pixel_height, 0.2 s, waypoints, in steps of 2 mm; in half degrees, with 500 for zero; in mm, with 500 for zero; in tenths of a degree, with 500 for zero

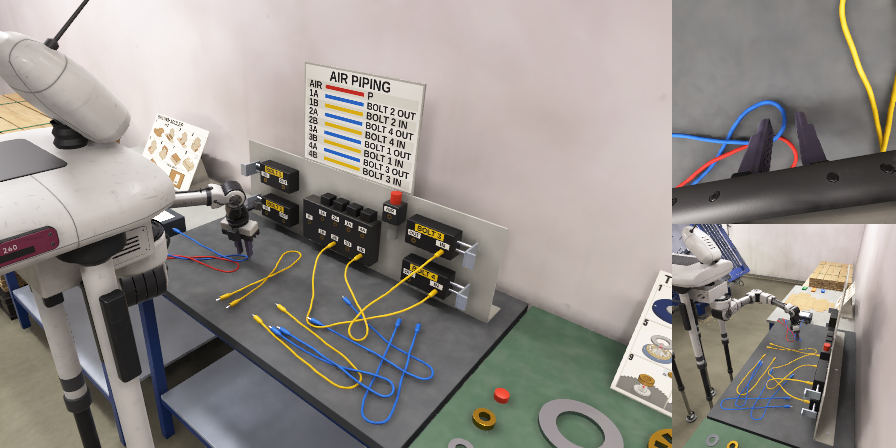R -266 812 1368, 8 98 18, 91 0 -42, 26. Base. Camera 1705, 2 46 89, 100 -4 0

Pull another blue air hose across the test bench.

R245257432501501500500 B499500500
